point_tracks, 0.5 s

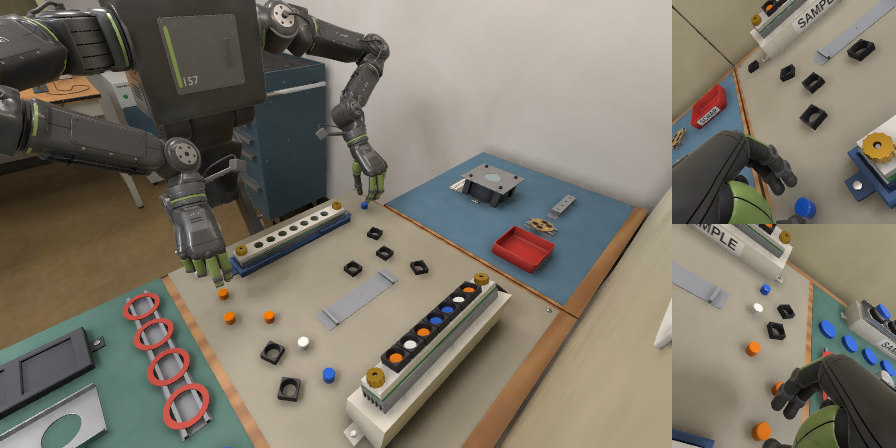R -227 92 617, -2 78 62, 47 56 -69, 25, tips 15 27 124, 24 67 125, 6 67 125, -10 40 66, -21 39 60. L 82 -84 884, -1 80 60, -64 -47 61, 25, tips 15 -27 124, 24 -67 126, 6 -67 125, -10 -40 66, -22 -39 60. Base. Camera 520, 1 -79 -61
0: (204.8, 221.7, 0.543)
1: (216.6, 262.4, 0.633)
2: (221.6, 277.6, 0.602)
3: (0.015, 0.027, 0.124)
4: (0.024, 0.067, 0.125)
5: (0.006, 0.067, 0.125)
6: (-0.010, 0.040, 0.066)
7: (-0.021, 0.039, 0.060)
10: (367.3, 153.3, 0.812)
11: (358.8, 189.9, 0.898)
12: (370.0, 196.5, 0.871)
13: (0.015, -0.027, 0.124)
14: (0.024, -0.067, 0.126)
15: (0.006, -0.067, 0.125)
16: (-0.010, -0.040, 0.066)
17: (-0.022, -0.039, 0.060)
base: (0.000, 0.000, 0.000)

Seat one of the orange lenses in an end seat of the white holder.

0: (203.9, 234.8, 0.551)
1: (210.6, 276.5, 0.634)
2: (226.3, 286.2, 0.615)
3: (0.015, 0.026, 0.124)
10: (367.2, 154.2, 0.813)
11: (358.6, 190.4, 0.899)
12: (370.0, 197.0, 0.872)
13: (0.015, -0.027, 0.125)
14: (0.024, -0.067, 0.125)
17: (-0.021, -0.039, 0.059)
base: (0.000, 0.000, -0.001)
